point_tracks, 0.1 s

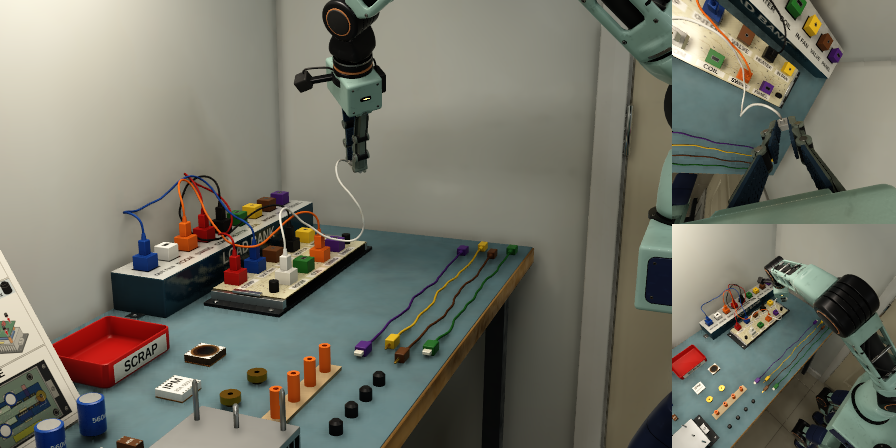R 35 -118 1471, 4 72 69, -38 -63 68, 16. Base. Camera 479, -1 -96 -27
0: (353.2, 98.5, 1.388)
1: (359.4, 161.2, 1.459)
2: (351.1, 149.3, 1.484)
base: (0.000, 0.000, 0.000)

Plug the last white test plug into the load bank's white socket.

0: (330.3, 88.7, 1.362)
1: (326.1, 151.6, 1.435)
2: (323.5, 144.4, 1.449)
